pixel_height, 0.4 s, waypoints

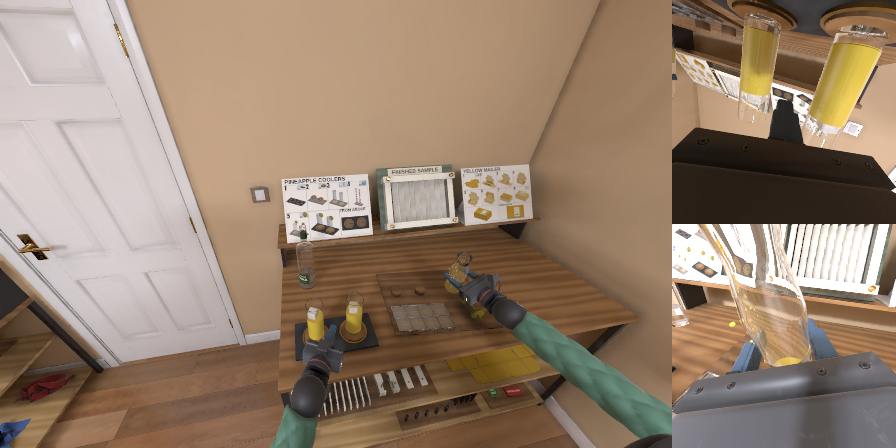R 445 592 634, -38 4 92, 88 -30 38, 57. L -13 677 455, 27 14 95, -96 0 28, 0. Base. Camera 803, 0 51 86, 100 0 0

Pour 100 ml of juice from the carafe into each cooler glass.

R477274206485525515479 L332329126500500500501
